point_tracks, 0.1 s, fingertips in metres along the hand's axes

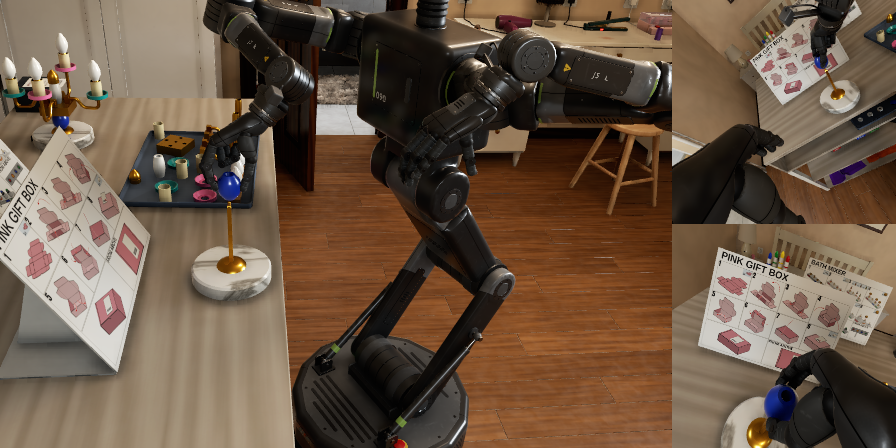R -200 -75 1200, -6 98 21, -100 -6 -1, 35, tips 15 22 124, 24 71 125, 6 72 125, -10 43 56, -22 42 51. L 168 -87 1051, -6 85 52, 97 -7 22, 96, tips 15 12 123, 21 -106 124, 4 -106 125, -13 -107 122, -28 -104 102. Base. Camera 1652, 5 -85 -52
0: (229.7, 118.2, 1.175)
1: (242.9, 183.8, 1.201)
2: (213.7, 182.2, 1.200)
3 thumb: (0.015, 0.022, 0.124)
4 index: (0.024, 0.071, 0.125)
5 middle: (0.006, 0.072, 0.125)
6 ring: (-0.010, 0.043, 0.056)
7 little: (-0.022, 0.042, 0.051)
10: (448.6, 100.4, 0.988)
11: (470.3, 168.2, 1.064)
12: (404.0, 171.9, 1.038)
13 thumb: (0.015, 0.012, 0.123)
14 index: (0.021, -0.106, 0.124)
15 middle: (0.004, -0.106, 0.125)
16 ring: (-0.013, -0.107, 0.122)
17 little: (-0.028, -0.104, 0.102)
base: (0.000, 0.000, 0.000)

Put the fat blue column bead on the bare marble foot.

0: (228.8, 128.8, 1.184)
1: (237.9, 193.5, 1.210)
2: (216.8, 192.3, 1.210)
3 thumb: (0.017, 0.041, 0.119)
4 index: (0.022, 0.062, 0.123)
5 middle: (0.006, 0.062, 0.122)
6 ring: (-0.010, 0.044, 0.056)
10: (448.4, 100.3, 0.988)
11: (470.2, 168.1, 1.064)
12: (403.9, 171.8, 1.038)
